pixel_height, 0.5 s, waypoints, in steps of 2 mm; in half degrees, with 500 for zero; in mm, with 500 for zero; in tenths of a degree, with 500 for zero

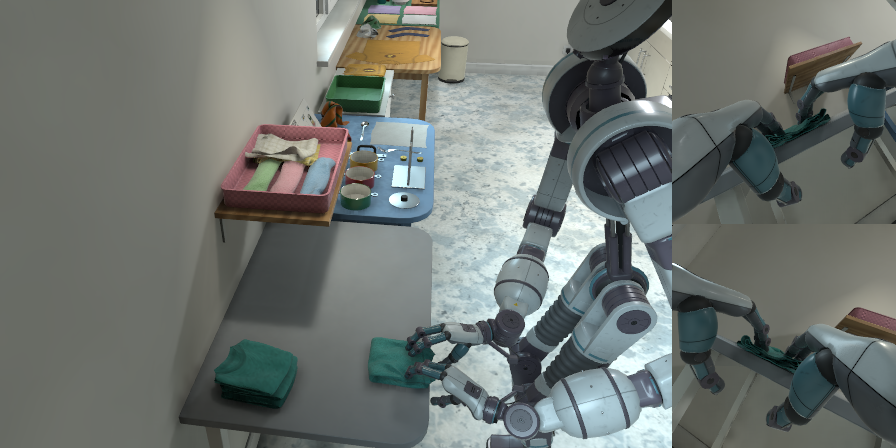R 227 1169 1083, -77 60 -23, -60 -80 -5, 89, tips 21 3 153, 30 112 154, 6 113 154. L 217 1171 995, -67 60 44, 57 79 -22, 89, tips 21 -4 153, 29 -113 155, 6 -114 154. Base. Camera 1892, -1 56 83, 100 1 0

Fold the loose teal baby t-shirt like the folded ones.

R434360361500500500499t500500500i500500500m500498500 L434386360500500500498t500500500i501501500m499504500 B500500500
